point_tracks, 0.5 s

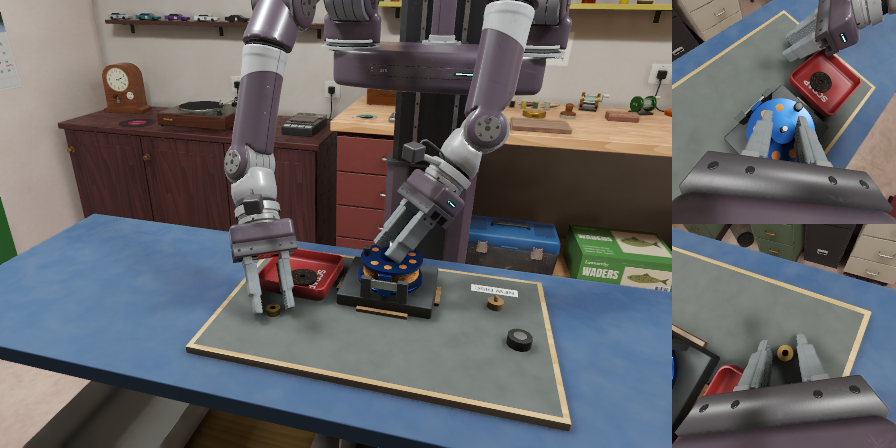R -94 119 718, 20 96 -22, -95 13 -29, 36. L 85 36 750, -61 78 13, -33 -40 85, 33. Base. Camera 441, 1 -91 -42
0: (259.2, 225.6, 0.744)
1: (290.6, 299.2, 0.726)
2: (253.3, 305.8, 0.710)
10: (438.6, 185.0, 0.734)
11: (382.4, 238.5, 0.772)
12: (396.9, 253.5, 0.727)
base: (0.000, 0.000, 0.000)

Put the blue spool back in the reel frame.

0: (259.1, 221.4, 0.740)
1: (283.8, 296.5, 0.719)
2: (260.3, 300.6, 0.709)
10: (438.9, 180.7, 0.731)
11: (380.9, 233.0, 0.774)
12: (398.8, 251.4, 0.719)
